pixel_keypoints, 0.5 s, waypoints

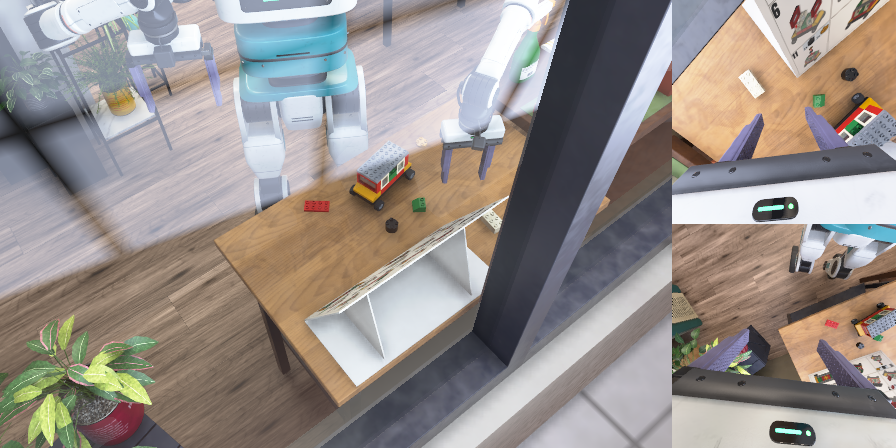R -313 -254 1251, 5 59 80, 99 -10 1, 128. L 299 -116 1424, 4 59 81, -100 9 -2, 78. Base. Camera 1215, -5 -59 -81

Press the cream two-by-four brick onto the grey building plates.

R333245500 L665423510641486501673460517 B500500500
